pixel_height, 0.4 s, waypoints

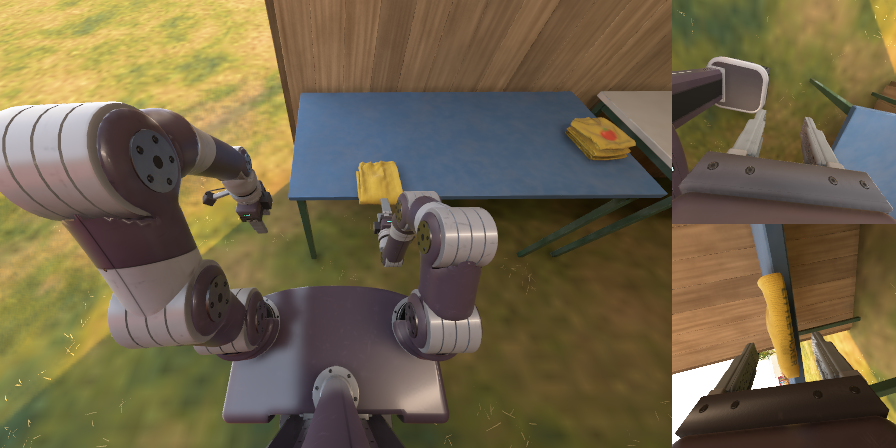R 186 741 496, -1 18 98, 0 98 -18, 75. L -209 553 330, 0 100 0, -3 0 100, 50. Base. Head 0 60. Camera 753, 0 87 50, 100 0 0

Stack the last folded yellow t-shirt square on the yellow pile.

R381206010498499500500 L262220200500500499500 B499500500
